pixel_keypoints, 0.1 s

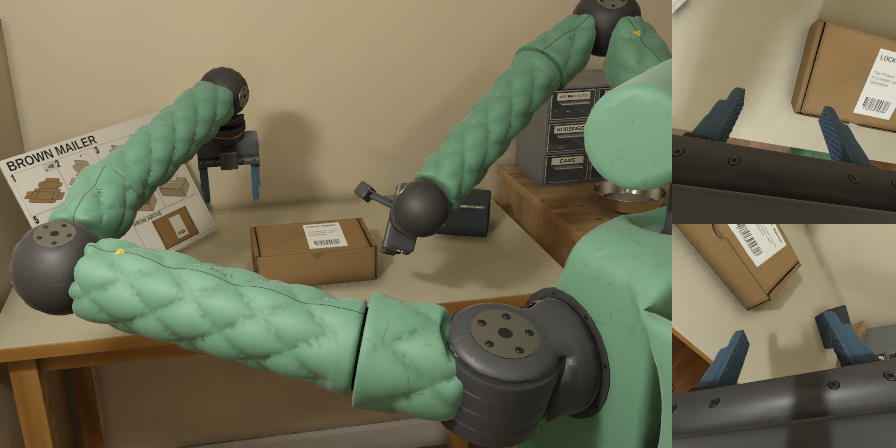R 102 4 1396, -14 13 98, 24 -96 16, 80. L -198 -57 1469, -1 83 56, 99 -8 14, 80. Camera 698, -2 -92 -38

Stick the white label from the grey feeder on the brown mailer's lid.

done
